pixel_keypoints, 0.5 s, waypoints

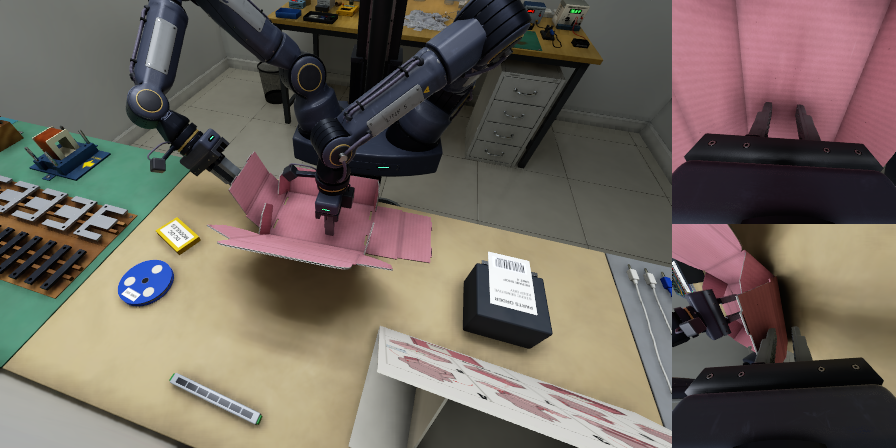R -222 -96 690, 65 59 48, -71 25 65, 22. L -10 -1 707, -2 64 76, 22 -74 63, 34. Base. Camera 554, 2 -64 -76

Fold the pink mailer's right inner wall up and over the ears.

R360375480409429493404434471 L496450518497489519492518514 B500500500
